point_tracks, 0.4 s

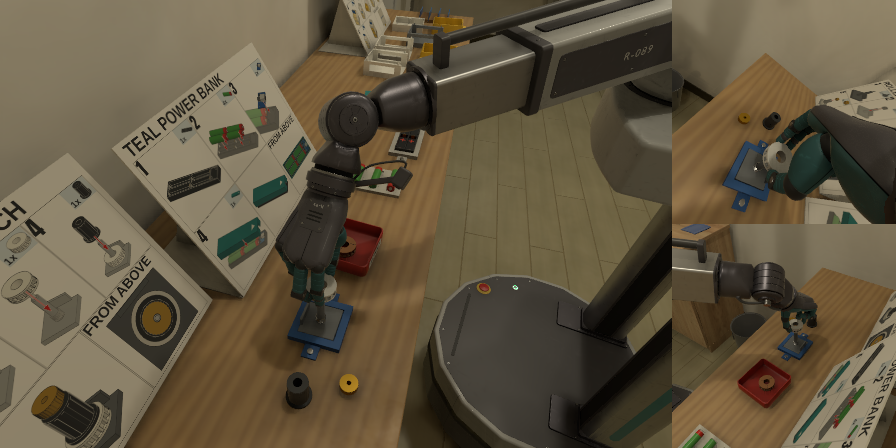R -22 87 577, -2 73 68, -42 61 -67, 37, tips 15 18 122, 24 70 123, 6 70 122, -8 28 64, -17 31 56. Camera 1358, 1 -73 -68
0: (318.9, 222.7, 0.496)
1: (328.3, 270.5, 0.596)
2: (310.6, 299.0, 0.559)
3: (0.015, 0.018, 0.122)
4: (0.024, 0.070, 0.123)
5: (0.006, 0.070, 0.122)
6: (-0.008, 0.028, 0.064)
7: (-0.017, 0.031, 0.056)

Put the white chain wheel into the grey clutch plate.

0: (317.6, 226.9, 0.498)
1: (325.1, 277.2, 0.594)
2: (312.2, 298.2, 0.567)
3: (0.016, 0.037, 0.117)
4: (0.022, 0.059, 0.121)
5: (0.006, 0.060, 0.119)
6: (-0.008, 0.028, 0.063)
7: (-0.017, 0.031, 0.058)
